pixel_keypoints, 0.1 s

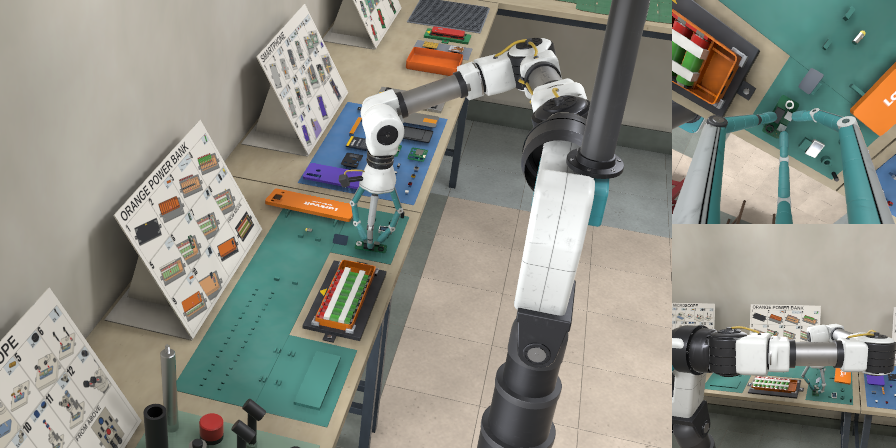R 83 36 2151, -7 83 55, 18 -53 83, 28, tips 0 -19 198, 18 10 198, -18 11 199. Base. Camera 1227, 6 -83 -55

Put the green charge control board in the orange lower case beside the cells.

R539455499533526502535515496t500507498i490494497m510494497
